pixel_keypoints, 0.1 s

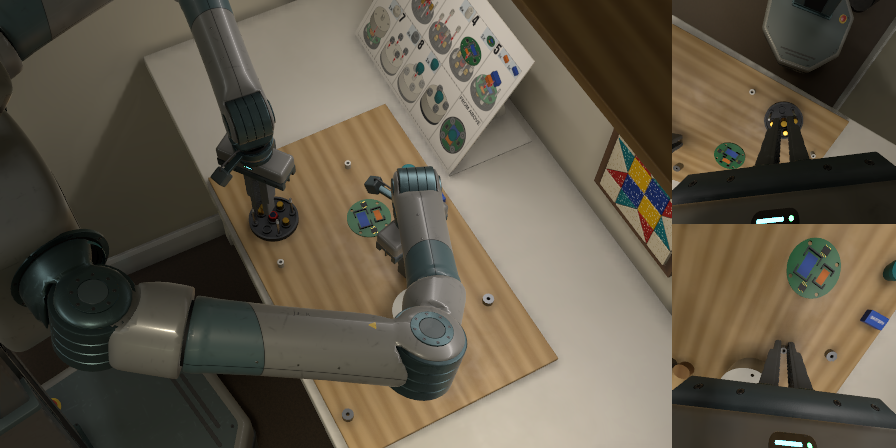R 133 78 1708, 2 52 86, 73 -59 34, 12. L -134 -36 1706, 2 51 86, -89 -37 25, 12. Base. Camera 1534, -2 -52 -86

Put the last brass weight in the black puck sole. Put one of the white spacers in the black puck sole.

R574512500566568501576555500 L421418498420469497432478498
